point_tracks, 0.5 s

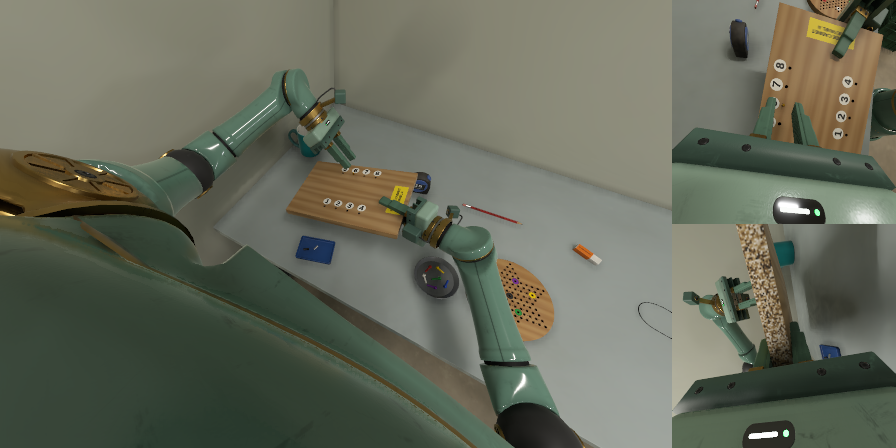R 121 -46 575, -72 -46 53, 20 59 78, 18. L 32 -170 619, 63 62 46, -41 77 -49, 24. Camera 598, 0 -53 -85
0: (429.5, 227.1, 0.511)
1: (383.9, 199.3, 0.560)
2: (384.5, 209.3, 0.590)
10: (316.9, 121.6, 0.564)
11: (343.8, 164.2, 0.608)
12: (350.2, 153.7, 0.630)

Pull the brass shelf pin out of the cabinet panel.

0: (429.5, 227.9, 0.509)
1: (384.0, 201.6, 0.562)
2: (384.1, 206.9, 0.578)
10: (316.3, 121.9, 0.562)
11: (343.4, 164.5, 0.607)
12: (349.8, 153.9, 0.628)
